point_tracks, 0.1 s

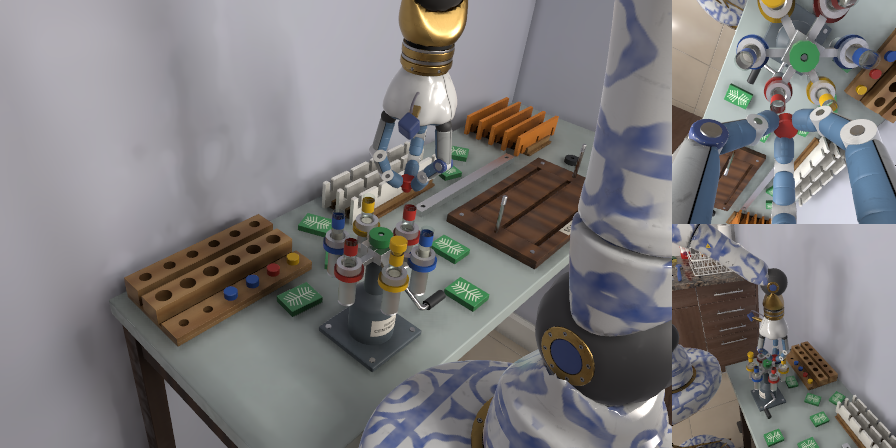R 96 -62 785, -5 81 59, -70 -45 55, 14, tips 0 -13 146, 14 9 146, -13 8 146. Base. Camera 653, 5 -81 -58
0: (421.0, 89.1, 0.714)
1: (418.6, 180.8, 0.776)
2: (398.5, 170.3, 0.794)
3: (0.000, -0.013, 0.146)
4: (0.014, 0.009, 0.146)
5: (-0.013, 0.008, 0.146)
base: (0.000, 0.000, 0.000)

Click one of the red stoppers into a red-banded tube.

0: (427.0, 89.0, 0.716)
1: (425.4, 180.9, 0.776)
2: (404.1, 169.9, 0.796)
3: (0.000, 0.010, 0.131)
4: (-0.016, -0.009, 0.122)
5: (0.017, -0.009, 0.122)
